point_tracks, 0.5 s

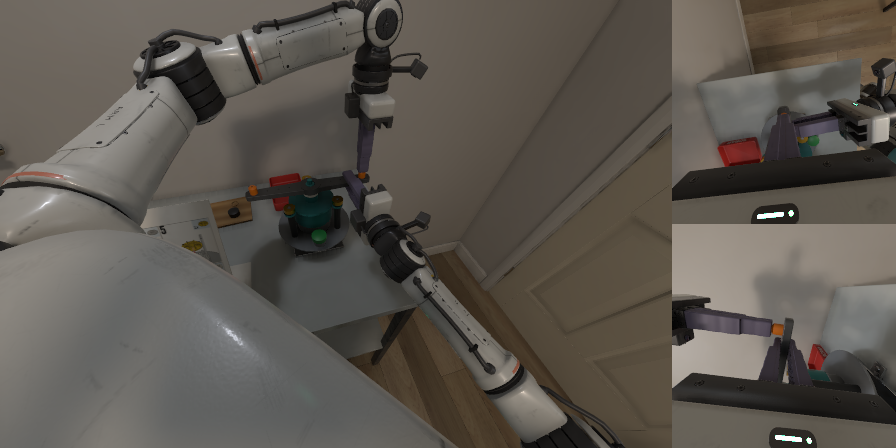R 31 -113 563, -33 -69 64, 1 68 74, 13. L 64 -139 537, 0 67 74, 26 72 -65, 0. Base. Head 35 48. Camera 1364, 0 -67 -74
0: (367.7, 209.3, 0.486)
1: (347.5, 172.5, 0.550)
2: (347.1, 183.4, 0.575)
10: (366.8, 113.4, 0.448)
11: (363.1, 167.4, 0.530)
12: (360.3, 162.8, 0.543)
base: (0.000, 0.000, 0.000)
head: (0.610, 0.838)

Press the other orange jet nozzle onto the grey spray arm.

0: (367.6, 210.1, 0.486)
1: (347.5, 174.9, 0.554)
2: (347.2, 181.5, 0.569)
10: (367.2, 111.7, 0.445)
11: (363.2, 166.3, 0.528)
12: (360.4, 161.6, 0.541)
head: (0.609, 0.837)
